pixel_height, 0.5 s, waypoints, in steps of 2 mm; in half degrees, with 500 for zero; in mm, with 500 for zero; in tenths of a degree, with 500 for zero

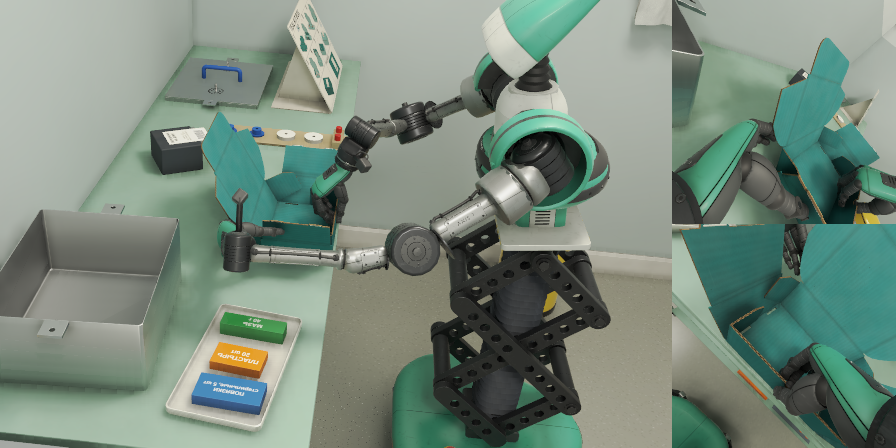R 67 954 1553, 26 96 3, -96 26 -13, 0, tips 17 41 123, 21 54 124, 4 51 123, -12 50 121, -28 52 110. L -105 901 1408, 55 34 76, 84 -23 -50, 96, tips 15 12 123, 21 -105 124, 4 -107 125, -12 -107 121, -28 -104 102. Base. Camera 1814, 4 53 85, 100 -7 0

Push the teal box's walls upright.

R334221426501500499500t504535479i498480490m500492496r500500500l500500500 L254228456500500500500t501501500m500500500r500500501l500500500 B500500500
